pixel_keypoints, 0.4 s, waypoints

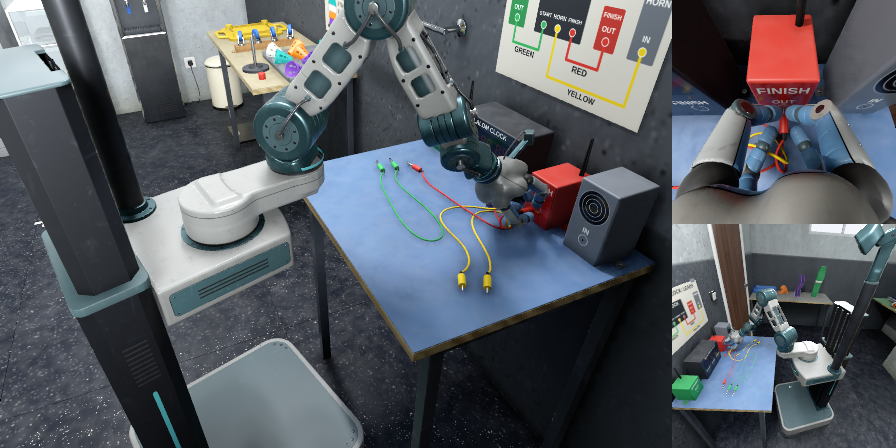R 406 -43 990, 71 37 60, -16 91 -37, 24, tips 0 -16 157, 16 0 158, 0 26 158, -27 0 158. Base. Camera 614, -4 -81 -58

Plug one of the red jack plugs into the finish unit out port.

R657429493681459500680488494i500500499m500500500r499500500 B500500500
